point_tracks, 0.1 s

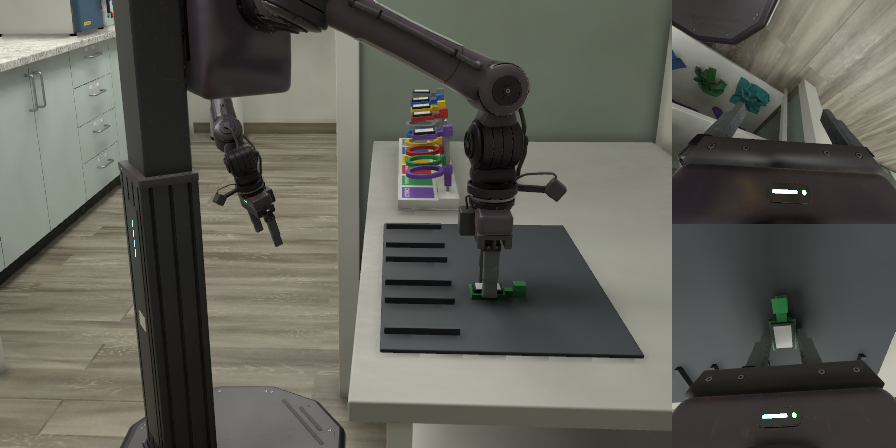R 221 85 1138, 2 94 33, -7 33 -94, 38. L -171 25 1959, 27 85 45, -47 -29 83, 110. Base. Camera 1305, -1 -94 -33
0: (490.5, 203.0, 1.098)
1: (484.5, 273.6, 1.165)
2: (488.9, 289.4, 1.111)
10: (251.6, 191.2, 1.906)
11: (256.7, 225.4, 2.013)
12: (277.4, 240.7, 1.905)
base: (0.000, 0.000, 0.000)

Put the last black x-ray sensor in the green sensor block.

0: (490.4, 203.7, 1.098)
1: (484.0, 273.2, 1.169)
2: (489.0, 291.2, 1.107)
10: (251.7, 191.1, 1.906)
11: (256.8, 225.3, 2.013)
12: (277.5, 240.6, 1.905)
